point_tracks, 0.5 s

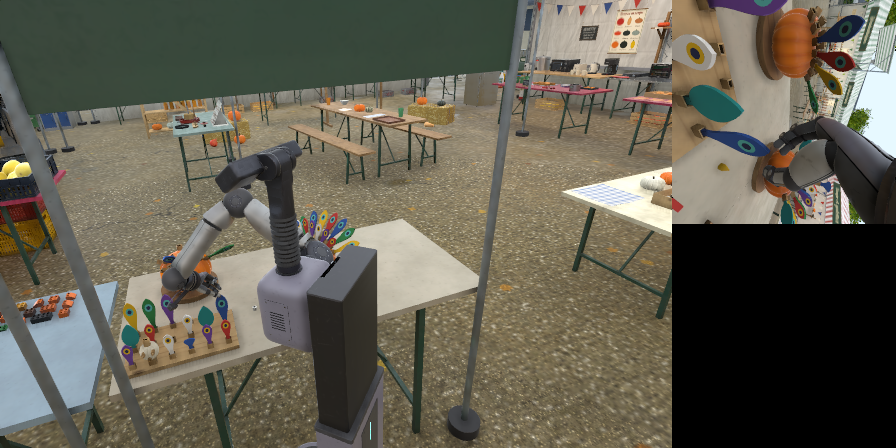R -403 231 1326, 66 55 51, -35 -39 86, 25, tips 13 20 104, 20 57 106, 6 57 106, -8 34 55. Base. Camera 936, -5 -90 -43
0: (186.2, 274.0, 1.264)
1: (217.0, 294.4, 1.306)
2: (215.9, 287.4, 1.345)
3: (0.013, 0.020, 0.104)
4: (0.020, 0.057, 0.106)
5: (0.006, 0.057, 0.106)
6: (-0.008, 0.034, 0.055)
base: (0.000, 0.000, 0.000)

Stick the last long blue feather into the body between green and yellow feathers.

0: (188.7, 284.4, 1.281)
1: (218.9, 302.6, 1.332)
2: (218.1, 298.2, 1.355)
3: (0.013, 0.026, 0.104)
4: (0.020, 0.046, 0.105)
5: (0.006, 0.045, 0.105)
